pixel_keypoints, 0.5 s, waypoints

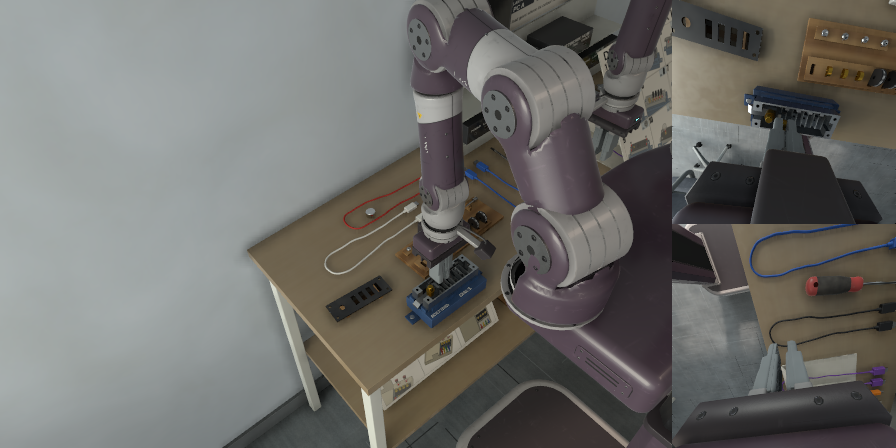R 570 -156 1183, 11 68 72, -59 -54 60, 12. L 197 93 1053, 11 67 73, 80 -49 34, 6. Base. Camera 940, -11 -68 -73

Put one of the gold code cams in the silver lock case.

R777320499769395499756385499 L604510503605569502598577504 B501500500
